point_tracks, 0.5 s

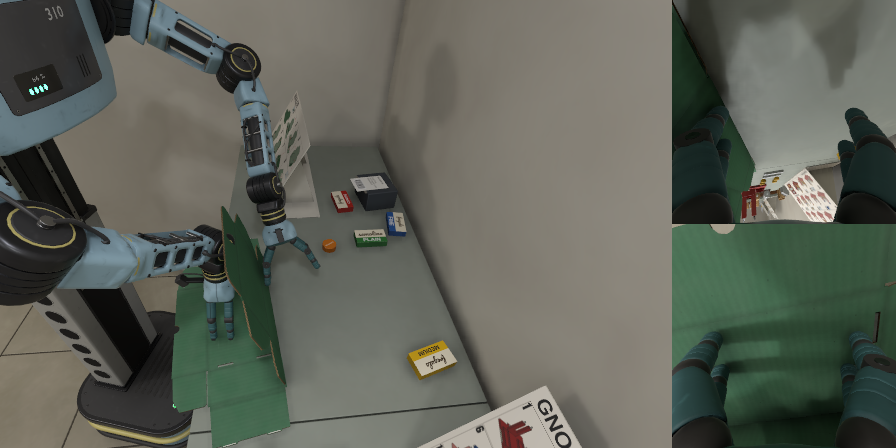R -264 207 814, -8 75 65, -9 -66 75, 112, tips 19 -66 131, 19 69 130, -19 68 131, -19 -67 131. L -117 119 876, 25 93 26, 94 -30 16, 111, tips 19 66 131, 19 -61 133, -19 -64 132, -19 66 131. Base. Camera 1524, 8 -75 -66
0: (218.1, 276.5, 0.736)
1: (221.2, 333.5, 0.765)
2: (229.3, 287.0, 0.863)
3: (0.019, -0.066, 0.131)
4: (0.019, 0.069, 0.130)
5: (-0.019, 0.068, 0.131)
6: (-0.019, -0.067, 0.131)
10: (276.0, 225.8, 0.844)
11: (313.8, 260.8, 0.886)
12: (265.2, 277.1, 0.865)
13: (0.019, 0.066, 0.131)
14: (0.019, -0.061, 0.133)
15: (-0.019, -0.064, 0.132)
16: (-0.019, 0.066, 0.131)
base: (0.000, 0.000, 0.000)

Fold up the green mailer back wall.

0: (207.2, 279.7, 0.734)
1: (220.9, 334.6, 0.767)
2: (228.4, 290.6, 0.860)
3: (0.017, -0.064, 0.132)
4: (0.019, 0.064, 0.132)
5: (-0.019, 0.056, 0.135)
6: (-0.019, -0.061, 0.134)
10: (276.1, 226.2, 0.842)
11: (314.8, 261.3, 0.880)
12: (265.7, 277.4, 0.865)
14: (0.019, -0.073, 0.128)
15: (-0.019, -0.079, 0.125)
